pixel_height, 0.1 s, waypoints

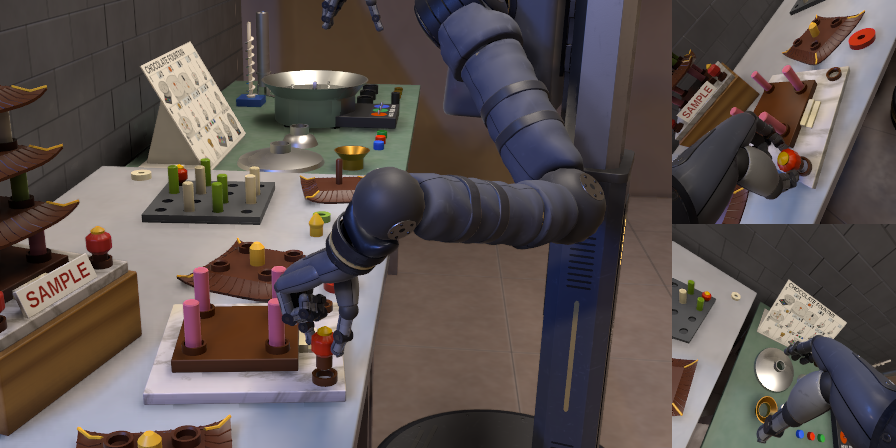R 36 224 1893, 0 100 0, -95 0 32, 96, tips 15 -12 123, 21 106 124, 4 106 125, -13 107 122, -28 104 102. L -14 469 915, 1 100 1, 76 0 -65, 15, tips 15 -25 124, 15 -66 125, 6 -44 64, -10 -42 57, -22 -42 52. Base. Camera 540, 0 34 94, 100 0 0

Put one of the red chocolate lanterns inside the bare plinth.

R352024316 L322349057500500500486t501492498i501507498m500500500r501501500l500500500 B500500500
